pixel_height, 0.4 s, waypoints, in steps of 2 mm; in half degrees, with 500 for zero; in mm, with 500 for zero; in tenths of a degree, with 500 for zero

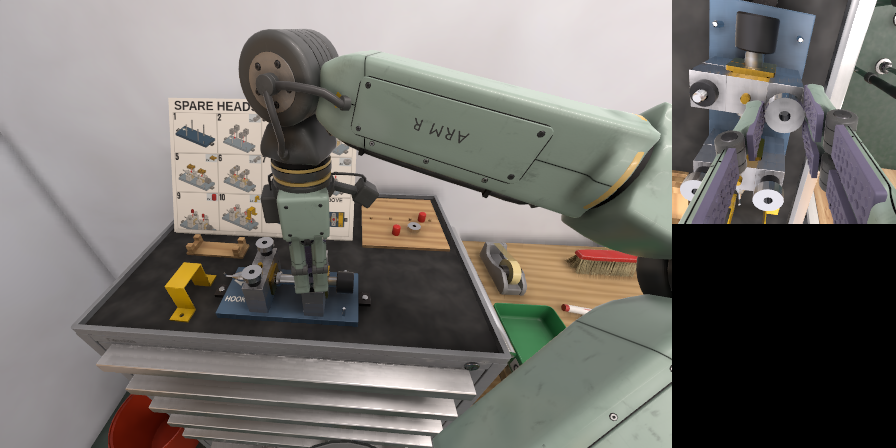R -36 280 255, 0 100 0, 10 0 -100, 29. Base. Camera 1348, 0 61 79, 100 0 0

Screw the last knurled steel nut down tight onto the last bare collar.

R310268536500500500514 B500500500
